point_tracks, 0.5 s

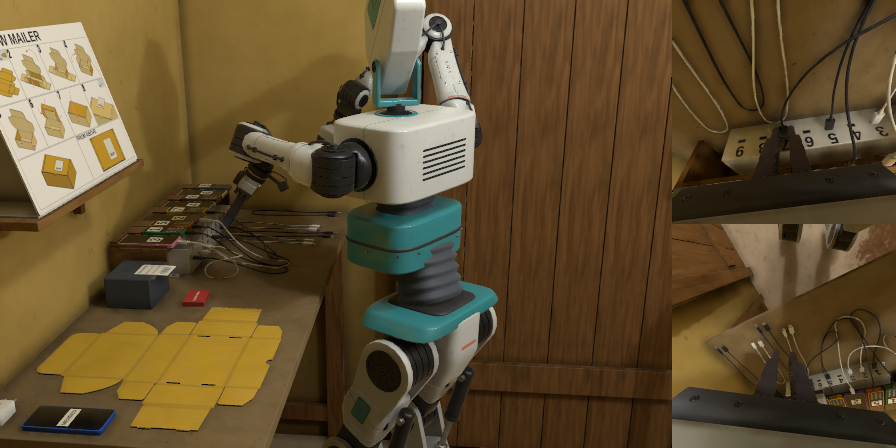R -27 -122 2037, -28 80 53, -66 23 -71, 18. L -318 -2 2160, -53 78 33, -13 30 -94, 15. Base. Camera 703, -2 -95 -31
0: (337.5, 140.5, 1.973)
1: (329.6, 177.0, 2.050)
2: (320.3, 179.7, 2.023)
10: (245.5, 189.2, 2.121)
11: (223.4, 224.1, 2.144)
12: (226.7, 220.5, 2.177)
base: (0.000, 0.000, 0.000)

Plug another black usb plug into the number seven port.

0: (336.6, 140.8, 1.974)
1: (328.9, 177.3, 2.051)
2: (319.6, 179.9, 2.024)
10: (245.7, 189.4, 2.121)
11: (222.8, 225.0, 2.136)
12: (227.3, 219.8, 2.183)
base: (0.000, 0.000, 0.001)
